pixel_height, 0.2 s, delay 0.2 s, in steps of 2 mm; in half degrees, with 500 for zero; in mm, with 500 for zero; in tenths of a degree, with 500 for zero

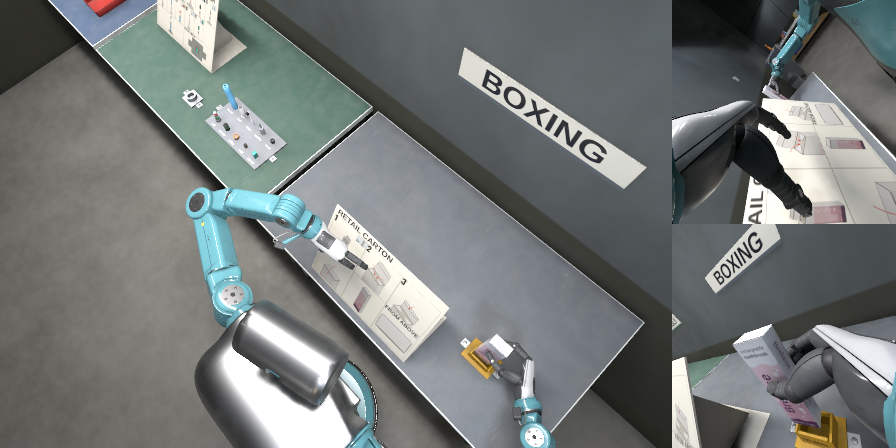R 301 1234 160, -65 35 68, 72 -2 69, 24, tips 15 27 124, 21 65 125, 4 65 125. L -86 1163 400, 28 96 3, -77 21 61, 96, tips 7 19 120, 22 -75 126, 5 -110 125. Base. Camera 2217, -9 91 40, 100 9 0

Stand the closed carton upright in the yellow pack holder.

R493351474500502499485t500508498i500494498m499497499 L344257527500500500499t500500500i500500500m500500500 B500500500
